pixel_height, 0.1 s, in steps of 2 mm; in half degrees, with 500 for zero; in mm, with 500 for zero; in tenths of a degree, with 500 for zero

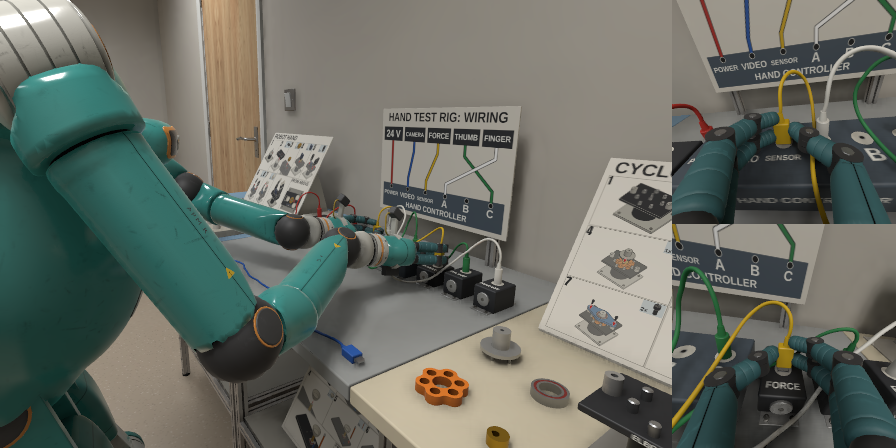R 204 266 807, 84 20 51, 54 -20 -81, 10, tips 0 -14 145, 12 13 146, -12 15 147. L 95 259 967, 78 13 61, 59 17 -79, 9, tips 0 12 145, 12 -13 146, -12 -15 147. Base. Camera 1126, 0 25 97, 100 -1 0

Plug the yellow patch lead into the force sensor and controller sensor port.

R434254428499500500490t500510496i500494498m500489496 L374229432499500500491t500479489i500518492m500519491 B500500500
